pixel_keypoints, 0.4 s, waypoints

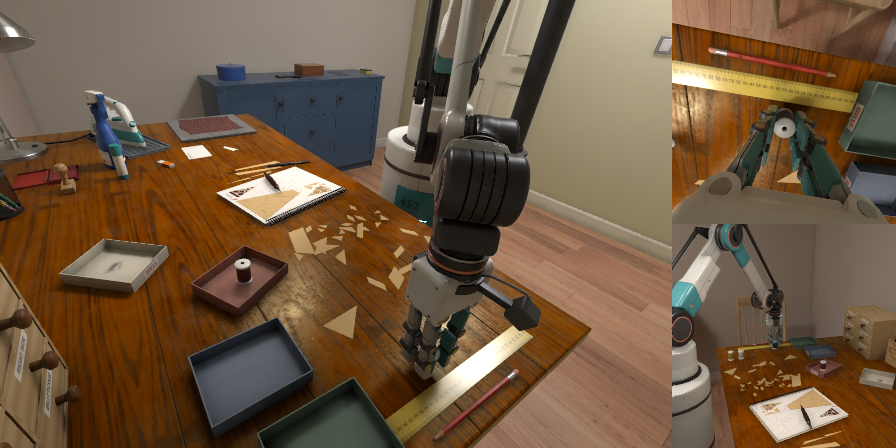R 127 176 454, -5 84 53, -86 24 -45, 25. Camera 425, 5 -84 -53

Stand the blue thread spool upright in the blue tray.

R611581486601671485580687491
